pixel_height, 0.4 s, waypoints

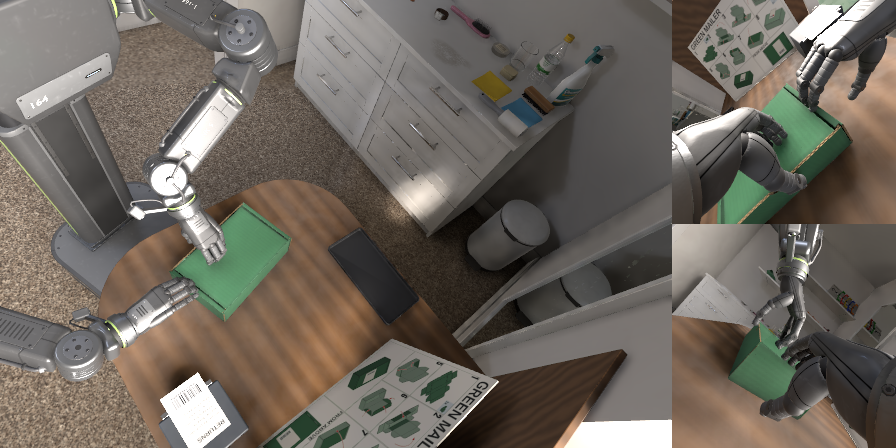R -161 831 254, 42 80 43, 55 -60 58, 61, tips 13 2 104, 17 76 105, 3 76 105, -11 76 102, -23 77 91. L -127 807 352, -3 100 2, -76 -4 65, 52, tips 13 -6 104, 17 -72 105, 4 -69 105, -11 -73 102, -23 -74 92. Base. Camera 888, 19 86 48, 98 -22 0

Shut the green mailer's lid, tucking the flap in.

R175296055499500502486t500500500i500493500m500483498r500500501l500499500 L200243112500500500494t500494500i500506501m500503501r500505500l499504500 B500500500
